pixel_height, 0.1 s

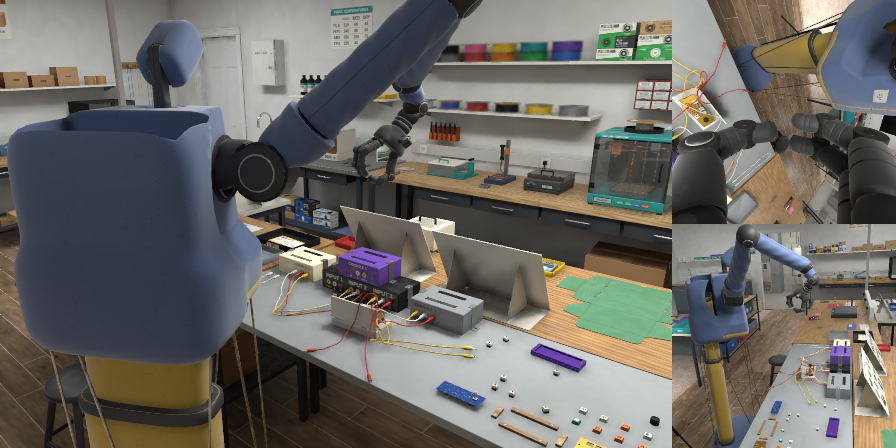R 82 334 1529, -58 76 -29, -68 -65 -33, 14, tips 0 -19 159, 15 18 160, -15 18 160. Base. Camera 890, 0 30 95, 100 1 0

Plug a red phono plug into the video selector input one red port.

R369190517504473494501t500501500i500500500m500499500 B500500500
